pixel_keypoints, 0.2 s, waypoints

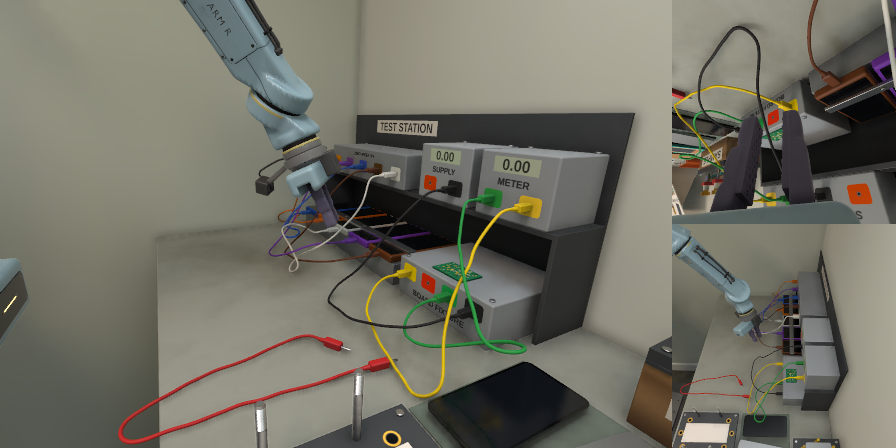R -7 -14 560, 40 90 20, 13 -27 95, 18. Base. Camera 275, 2 -96 -28

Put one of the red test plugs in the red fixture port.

R456403429486523418493511422 B500500500
